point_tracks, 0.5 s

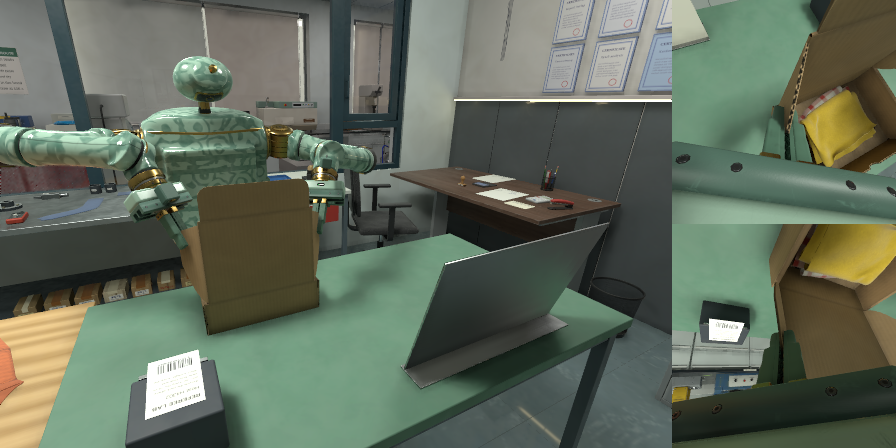R -308 36 685, 52 85 -1, 47 -28 84, 2. L -45 10 809, -11 92 -38, -98 -5 17, 2. Base. Camera 475, 1 -94 -34
0: (152.5, 190.4, 0.686)
1: (178.5, 242.5, 0.676)
2: (187.8, 238.9, 0.694)
10: (322.2, 183.5, 0.855)
11: (311.6, 227.1, 0.811)
12: (320.7, 227.5, 0.807)
base: (0.000, 0.000, 0.000)

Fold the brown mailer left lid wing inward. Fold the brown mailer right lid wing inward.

0: (171.9, 187.6, 0.724)
1: (184.7, 240.1, 0.694)
2: (204.7, 234.3, 0.726)
10: (301.4, 186.2, 0.864)
11: (301.9, 229.0, 0.813)
12: (310.2, 228.4, 0.816)
